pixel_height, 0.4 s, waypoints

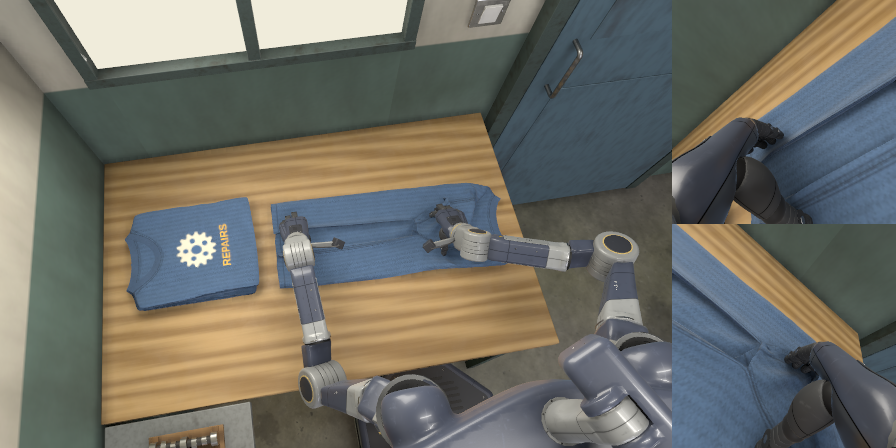R 315 1293 520, -1 100 2, -18 -2 98, 96, tips 15 -12 123, 21 105 124, 4 107 125, -13 107 121, -28 104 102. L -76 1299 498, -1 100 2, 17 2 -99, 96, tips 15 11 123, 21 -106 124, 4 -107 125, -13 -107 122, -28 -102 104. Base. Camera 1314, 1 92 39, 100 -2 0

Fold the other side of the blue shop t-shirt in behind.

R446229020500500500500t500500500i500500500m500500501r500500501l500500500 L301240008498500499500t501497501i500500500m500502501r500500500l499498498 B500500500
